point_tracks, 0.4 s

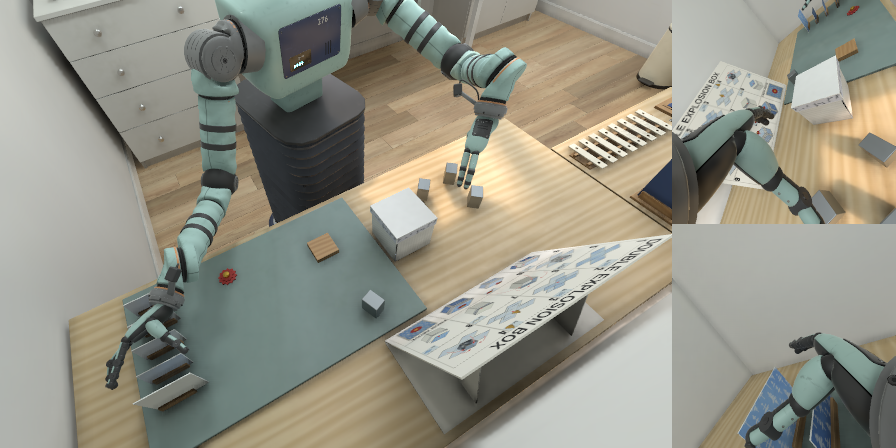R -329 256 611, 44 80 -41, -90 37 -24, 81, tips 12 -23 96, 18 102 98, 4 103 98. L 300 -133 799, 7 59 81, 36 -77 53, 81, tips 13 31 89, 18 -110 89, 3 -111 91. Base. Camera 740, -7 -59 -80
0: (134.3, 306.9, 0.660)
1: (177.0, 354.9, 0.623)
2: (118.5, 381.9, 0.599)
3: (0.012, -0.023, 0.096)
4: (0.018, 0.102, 0.098)
5: (0.004, 0.103, 0.098)
10: (479.4, 122.3, 0.703)
11: (468.8, 150.8, 0.826)
12: (461.7, 180.4, 0.773)
13: (0.013, 0.031, 0.089)
14: (0.018, -0.110, 0.089)
15: (0.003, -0.111, 0.091)
base: (0.000, 0.000, 0.000)

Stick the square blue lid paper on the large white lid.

0: (145.3, 320.6, 0.662)
1: (189.7, 368.2, 0.627)
2: (132.3, 396.5, 0.603)
3: (0.012, -0.024, 0.095)
4: (0.018, 0.105, 0.095)
10: (479.5, 122.3, 0.703)
11: (468.9, 150.8, 0.826)
12: (461.7, 180.4, 0.773)
13: (0.013, 0.032, 0.089)
